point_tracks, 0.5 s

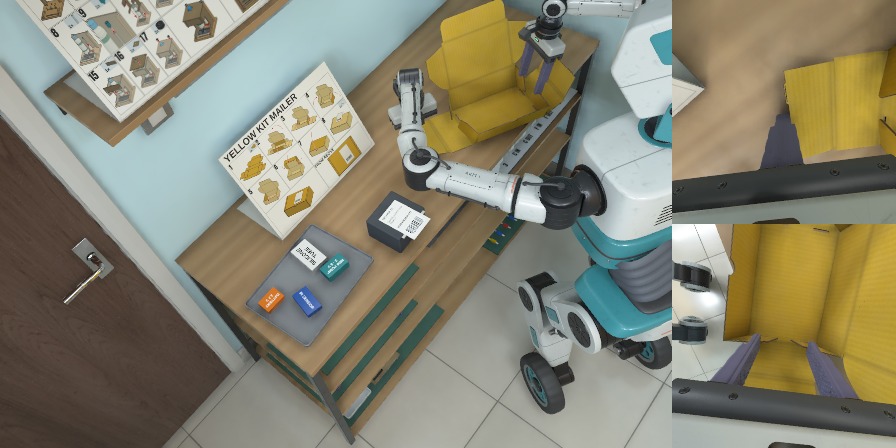R 572 -421 1747, 2 58 81, -36 -76 55, 73. L 238 -240 1778, 17 53 83, 92 -38 6, 0. Base. Camera 1400, -15 -54 -83
0: (540.6, 45.9, 1.649)
1: (538.4, 89.6, 1.721)
2: (521.4, 69.8, 1.772)
10: (412.2, 115.4, 1.679)
11: (417.7, 141.4, 1.779)
12: (411.6, 143.9, 1.778)
base: (0.000, 0.000, 0.000)

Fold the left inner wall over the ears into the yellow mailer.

0: (540.2, 48.7, 1.659)
1: (538.7, 92.1, 1.730)
2: (521.6, 72.4, 1.782)
10: (409.3, 101.9, 1.633)
11: (430.8, 119.4, 1.723)
12: (425.2, 123.7, 1.729)
